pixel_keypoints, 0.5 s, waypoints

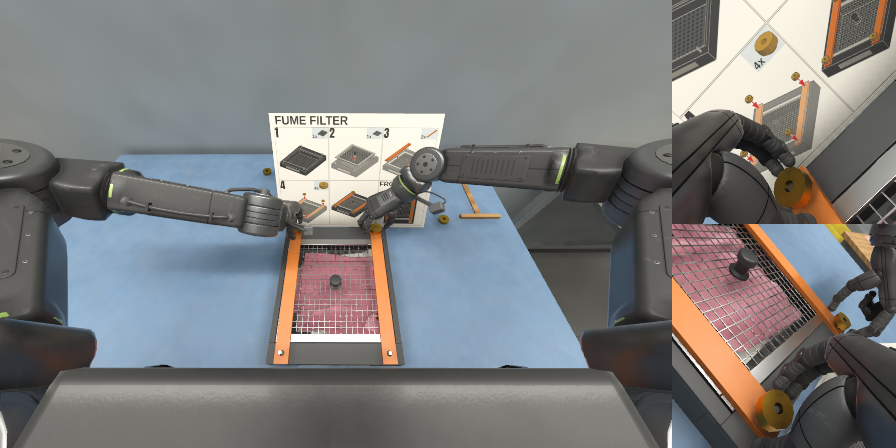R 107 8 585, 3 57 82, -98 19 -10, 40, tips 13 13 105, 20 66 105, 6 66 106, -8 34 56, -18 33 50. L -106 10 585, 0 59 81, -11 81 -58, 39, tips 12 -13 105, 20 -65 106, 6 -65 105, -8 -34 56, -18 -33 50. Base. Head 0 55. Camera 552, 0 -57 -82

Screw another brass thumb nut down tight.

R547458499541488525537519472t500500500r500501498l500500500 L450458497468514509450495490t500500500i500500500m500500500l501500499 B500500499 E498500
